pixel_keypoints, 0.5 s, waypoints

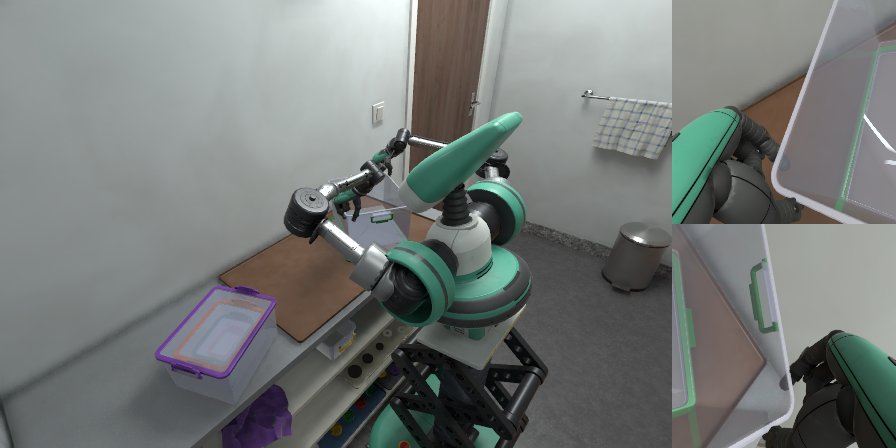R 203 -214 1570, 25 63 74, -84 -24 48, 20, tips 13 23 124, 14 71 124, 6 45 63, -11 43 56, -22 42 51. L 46 -24 1289, 7 85 53, 85 23 -48, 13, tips 14 -28 123, 15 -65 124, 7 -45 62, -10 -43 56, -22 -42 51. Base. Camera 866, -6 -84 -54

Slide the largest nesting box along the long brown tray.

R541389494548423497543421493t505515497i503483496m500499500r500500500l501499501 L510439498515486500510484495t506485496i502513497m500501501r500500500l500500500 B500500500
